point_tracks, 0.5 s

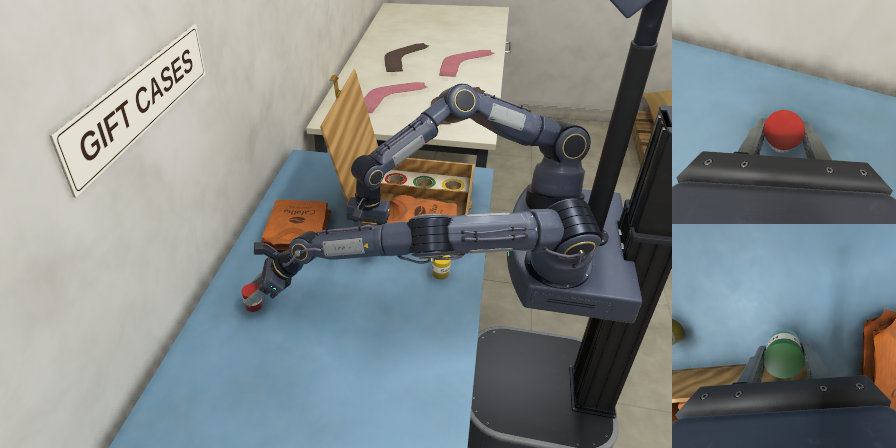R 93 39 1651, 4 79 61, -96 -13 23, 50. L -222 183 1531, -67 56 48, 5 -61 79, 49. Base. Camera 1113, -5 -79 -61
0: (367.2, 202.5, 1.578)
1: (379.7, 238.5, 1.643)
2: (355.7, 235.3, 1.659)
10: (279.1, 268.6, 1.473)
11: (252.5, 283.4, 1.558)
12: (248.2, 302.1, 1.503)
base: (0.000, 0.000, 0.000)

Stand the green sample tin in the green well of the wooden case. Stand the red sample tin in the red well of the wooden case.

0: (375.5, 182.3, 1.551)
1: (387.1, 219.7, 1.616)
2: (364.2, 216.8, 1.632)
10: (279.1, 268.7, 1.473)
11: (252.3, 284.1, 1.556)
12: (248.3, 301.5, 1.505)
